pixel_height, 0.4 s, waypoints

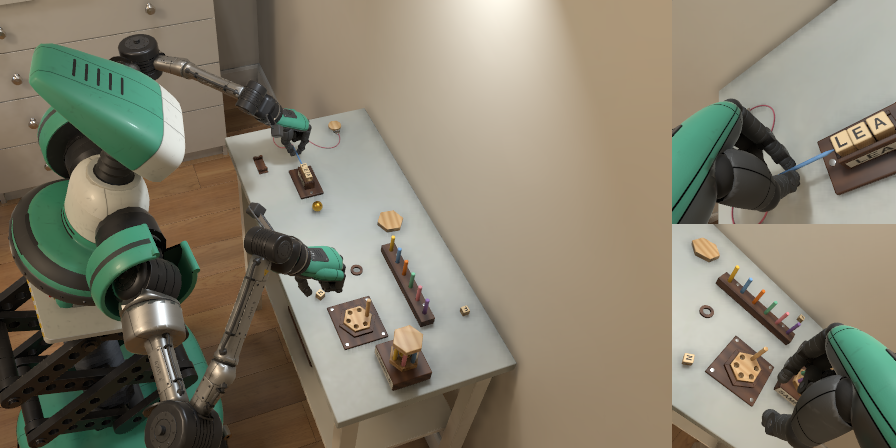R 17 1104 786, 0 100 -1, 89 0 45, 17, tips 15 25 124, 16 69 125, 6 44 74, -10 40 66, -22 39 60. L -46 1254 1309, 0 100 0, -89 0 -45, 0, tips 15 -40 124, 16 -54 126, 6 -44 67, -10 -41 59, -22 -41 53. Base. Camera 1298, 3 76 65, 100 -4 0

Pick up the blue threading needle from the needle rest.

R318285193500500500499t500500500i500499500m500500500r500500500l500500500 L297153043t501495498i501505498m500500500r501501500l500500500 B500500500
